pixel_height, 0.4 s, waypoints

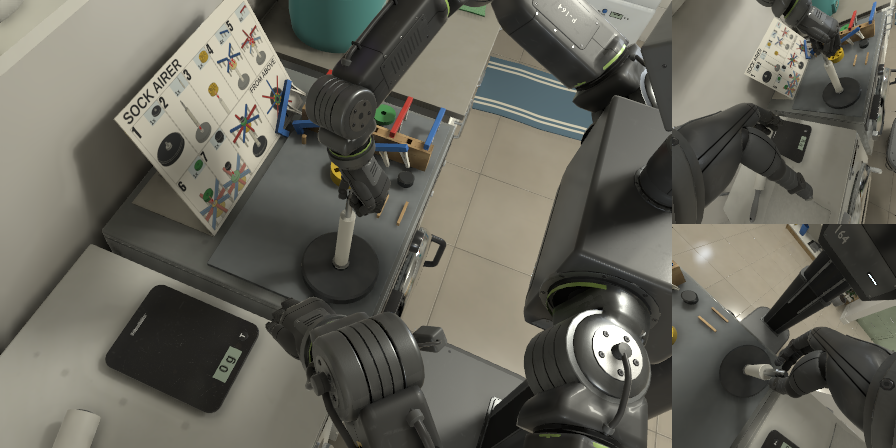R 72 693 506, -33 94 12, 88 35 -32, 16, tips 13 26 105, 20 54 105, 6 55 105, -8 34 55, -18 33 50. L 20 595 218, 4 100 -8, 50 -8 -86, 81, tips 13 10 103, 18 -89 104, 3 -90 105, -11 -90 102, -24 -88 86. Base. Camera 939, 6 83 55, 100 -7 0

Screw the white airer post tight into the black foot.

R351198245500500500491t500502500i500492500m500492500r500501499l500499499 L318351344t500500500 B500500500
